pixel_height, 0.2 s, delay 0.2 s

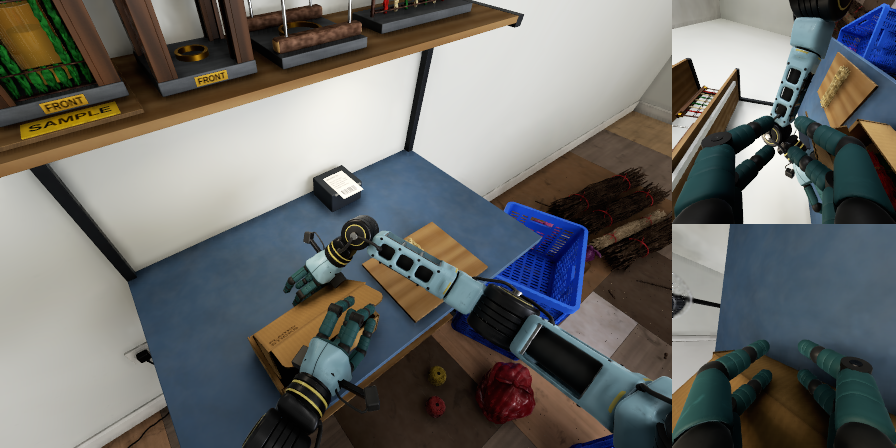R -87 676 398, -63 74 -23, 50 61 62, 28, tips 19 -22 131, 19 22 131, -19 23 131, -19 -21 131. L 40 497 252, 51 9 85, 12 98 -18, 20, tips 19 18 131, 19 -18 131, -19 -18 131, -19 12 129. Base. Camera 743, 0 74 68, 100 0 0

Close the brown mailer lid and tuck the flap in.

R297293064500503501501t500499500i500500500m500498500r500499500 L358328191500501499512t500507500i500493500m500493500r500523502
